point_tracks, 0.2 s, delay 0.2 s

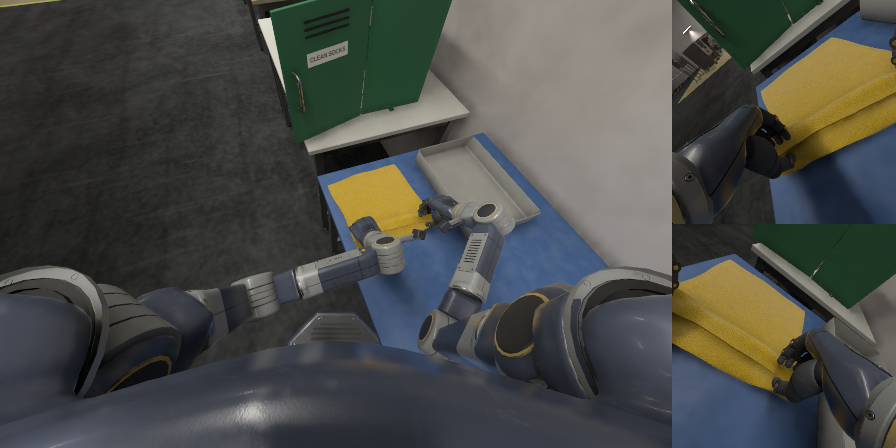R 304 -19 761, -10 43 90, -33 -87 37, 24, tips 15 28 124, 21 65 125, 4 67 125, -12 66 121, -27 69 110. L 104 42 730, 6 38 93, 33 87 -37, 21, tips 16 -29 123, 21 -65 125, 4 -66 125, -12 -66 122, -27 -82 110. Base. Head 0 62. Camera 715, 0 -47 -88
0: (443.6, 199.1, 0.653)
1: (427.6, 223.1, 0.753)
2: (421.5, 212.1, 0.769)
3: (0.015, 0.028, 0.124)
4: (0.021, 0.065, 0.125)
5: (0.004, 0.067, 0.125)
6: (-0.012, 0.066, 0.121)
7: (-0.027, 0.069, 0.110)
10: (370.2, 222.0, 0.619)
11: (369.5, 241.7, 0.722)
12: (364.6, 230.4, 0.738)
13: (0.016, -0.029, 0.123)
14: (0.021, -0.065, 0.125)
15: (0.004, -0.066, 0.125)
16: (-0.012, -0.066, 0.122)
17: (-0.027, -0.082, 0.110)
base: (0.000, 0.000, 0.000)
head: (0.001, 1.082)

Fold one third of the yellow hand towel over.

0: (443.8, 204.7, 0.660)
1: (425.7, 224.2, 0.766)
2: (421.4, 215.5, 0.776)
3: (0.015, 0.033, 0.124)
4: (0.021, 0.061, 0.125)
5: (0.004, 0.064, 0.125)
6: (-0.012, 0.065, 0.121)
7: (-0.027, 0.068, 0.110)
10: (371.0, 227.5, 0.626)
11: (368.9, 243.4, 0.734)
12: (364.6, 232.7, 0.746)
13: (0.016, -0.031, 0.124)
14: (0.021, -0.063, 0.125)
15: (0.004, -0.064, 0.124)
16: (-0.012, -0.065, 0.122)
17: (-0.028, -0.077, 0.109)
head: (0.001, 1.080)
